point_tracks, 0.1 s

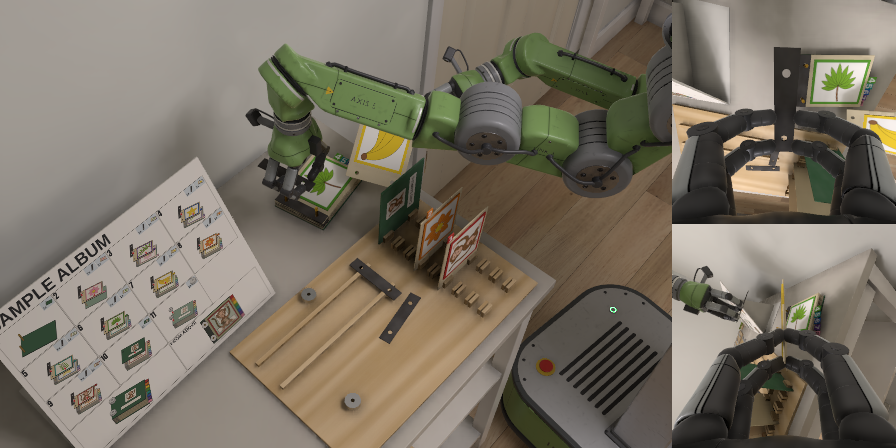R 149 -200 1532, -87 49 0, 2 3 100, 0, tips 18 -5 145, 18 6 146, -18 7 145, -18 -4 145. L -67 -73 1395, 1 59 81, 53 -69 50, 16, tips 18 17 130, 18 -15 130, -18 -16 130, -18 16 130. Base. Camera 1236, -1 -59 -80
0: (467.3, 88.6, 1.532)
1: (413.1, 118.1, 1.522)
2: (412.3, 119.8, 1.542)
3: (0.018, -0.005, 0.145)
4: (0.018, 0.006, 0.146)
5: (-0.018, 0.007, 0.145)
6: (-0.018, -0.004, 0.145)
10: (293.2, 134.6, 1.298)
11: (302.6, 174.6, 1.403)
12: (291.1, 188.2, 1.386)
13: (0.018, 0.017, 0.130)
14: (0.018, -0.015, 0.130)
15: (-0.018, -0.016, 0.130)
16: (-0.018, 0.016, 0.130)
base: (0.000, 0.000, 0.000)

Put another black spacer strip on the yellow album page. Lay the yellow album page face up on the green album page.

0: (449.8, 100.6, 1.527)
1: (392.5, 125.1, 1.519)
2: (392.7, 127.9, 1.539)
3: (0.018, 0.025, 0.124)
4: (0.018, -0.036, 0.111)
5: (-0.018, -0.035, 0.111)
6: (-0.018, 0.036, 0.112)
10: (293.1, 134.8, 1.298)
11: (300.3, 177.5, 1.400)
12: (293.5, 185.5, 1.389)
13: (0.018, 0.015, 0.128)
14: (0.018, -0.012, 0.128)
15: (-0.018, -0.011, 0.128)
16: (-0.018, 0.011, 0.128)
